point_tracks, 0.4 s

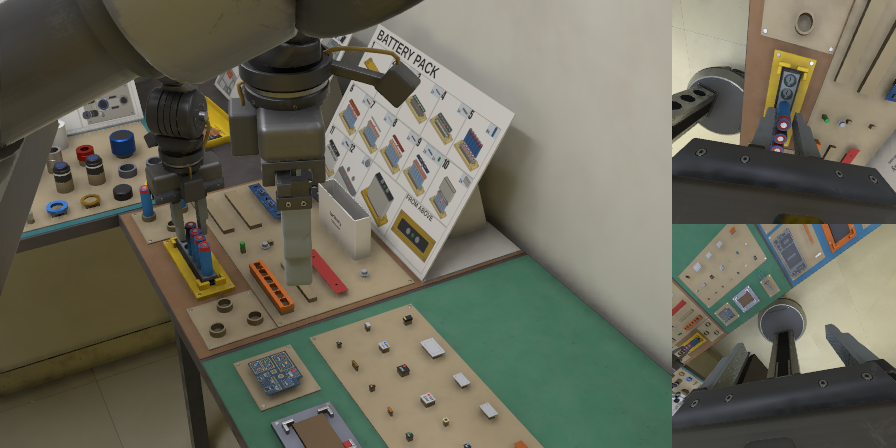R -35 2 740, 1 83 55, 10 55 -83, 110. L -234 8 1446, 1 83 55, 89 -26 37, 25. Base. Camera 868, -1 -83 -55
0: (286.3, 93.3, 0.674)
1: (288.1, 185.4, 0.794)
2: (297.9, 272.6, 0.686)
10: (182.3, 163.4, 1.380)
11: (203.6, 224.5, 1.454)
12: (176.9, 231.8, 1.437)
base: (0.000, 0.000, 0.000)

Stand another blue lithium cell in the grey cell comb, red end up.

0: (286.8, 93.3, 0.674)
1: (288.5, 185.5, 0.794)
2: (298.3, 272.5, 0.686)
10: (181.8, 161.3, 1.377)
11: (204.2, 222.4, 1.452)
12: (175.5, 230.2, 1.434)
base: (0.000, 0.000, -0.001)
